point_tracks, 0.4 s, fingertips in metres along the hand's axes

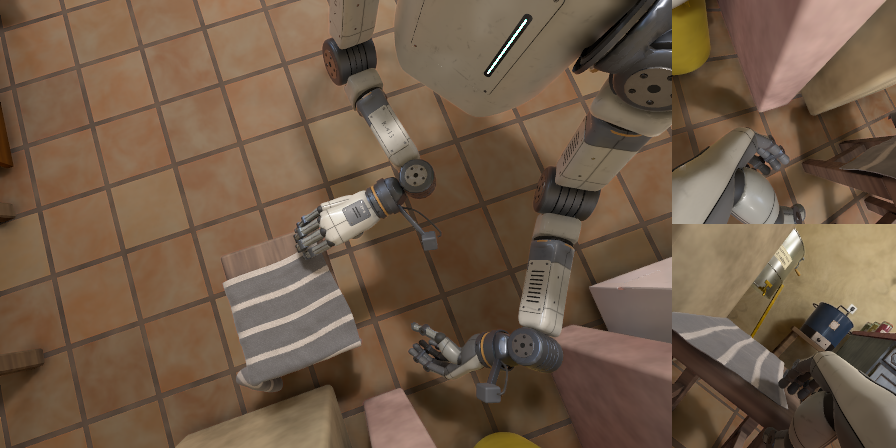R -30 43 674, -51 39 77, -73 28 -62, 50, tips 15 15 124, 21 79 126, 4 79 125, -12 80 122, -27 82 109. L 163 234 705, -72 -29 63, -8 -87 -50, 50, tips 15 -14 125, 21 -80 126, 4 -80 125, -12 -80 122, -27 -82 109. Camera 977, -1 -16 -99
0: (353.5, 220.8, 0.582)
1: (332.5, 239.7, 0.696)
2: (305.0, 251.2, 0.652)
3 thumb: (0.015, 0.015, 0.124)
4 index: (0.021, 0.079, 0.126)
5 middle: (0.004, 0.079, 0.125)
6 ring: (-0.012, 0.080, 0.122)
7 little: (-0.027, 0.082, 0.109)
10: (474.1, 372.8, 0.630)
11: (416.8, 326.8, 0.688)
12: (415.5, 351.3, 0.722)
13 thumb: (0.015, -0.014, 0.125)
14 index: (0.021, -0.080, 0.126)
15 middle: (0.004, -0.080, 0.125)
16 ring: (-0.012, -0.080, 0.122)
17 little: (-0.027, -0.082, 0.109)

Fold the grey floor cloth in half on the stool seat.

0: (352.9, 221.4, 0.588)
1: (332.3, 239.9, 0.702)
2: (304.8, 251.5, 0.658)
3 thumb: (0.015, 0.014, 0.125)
4 index: (0.021, 0.080, 0.126)
5 middle: (0.004, 0.080, 0.125)
10: (474.2, 372.9, 0.630)
11: (416.9, 326.8, 0.687)
12: (415.6, 351.6, 0.722)
